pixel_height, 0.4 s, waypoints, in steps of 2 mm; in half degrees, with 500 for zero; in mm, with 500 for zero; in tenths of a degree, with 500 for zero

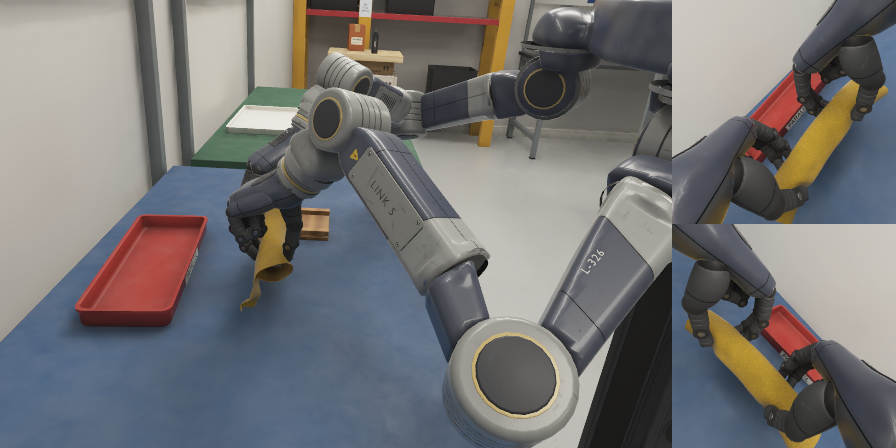R -78 328 746, 0 99 -12, -92 -4 -39, 29, tips 19 26 124, 23 72 126, 6 67 124, -10 43 56, -22 42 51. L -78 329 638, 0 99 13, 92 5 -38, 29, tips 22 -19 125, 24 -67 126, 7 -59 126, -10 -43 56, -22 -42 51. Base. Camera 1279, 2 41 91, 100 -5 0

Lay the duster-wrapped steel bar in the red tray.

R193227455499494501485t498525492i499483496m500490497r500500500l501500501 L178259454500495499485t497469491i498516495m499515492r500500500l500500500 B500500500
